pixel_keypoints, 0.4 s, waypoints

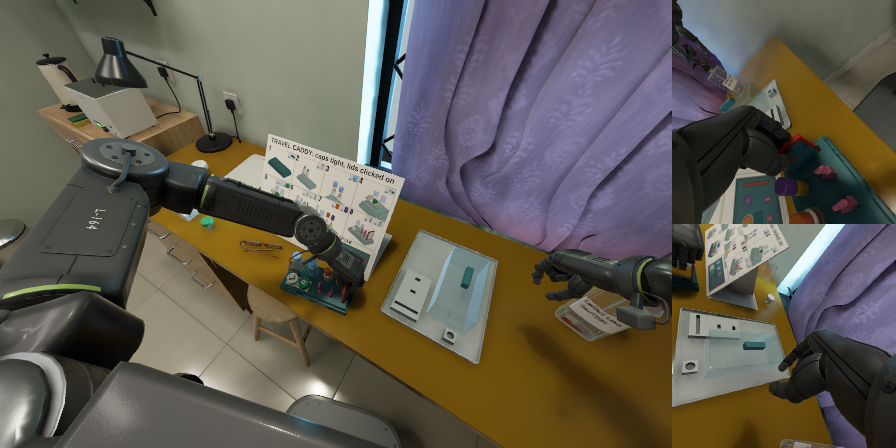R 383 116 438, 1 66 75, -24 -73 64, 9, tips 12 24 104, 13 54 105, 6 37 63, -8 33 55, -18 33 50. L 29 152 592, 2 65 76, -92 -29 27, 2, tips 13 -30 104, 20 -45 105, 5 -45 104, -9 -36 47, -18 -33 44. Base. Head 14 49. Camera 1371, 0 -66 -75

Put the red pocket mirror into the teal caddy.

R760536500714605496699580504t500500500i500500500m500500500r500500500l500500499 L512555511509591508514593511t502487495i499506497m500507496r500500500l501500500 B500500500 E499500
